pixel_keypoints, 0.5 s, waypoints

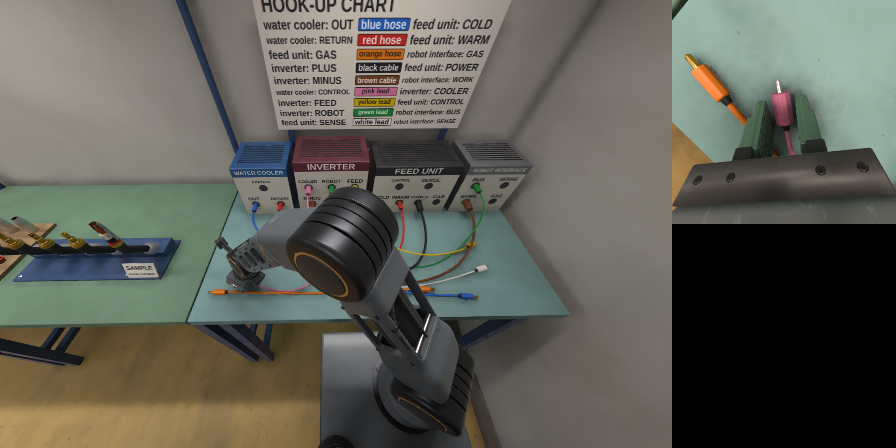R -267 160 663, -37 45 81, 45 -68 58, 26. Base. Camera 628, 0 -65 -76

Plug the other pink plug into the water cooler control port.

R411560492407583505412574483 B500500500
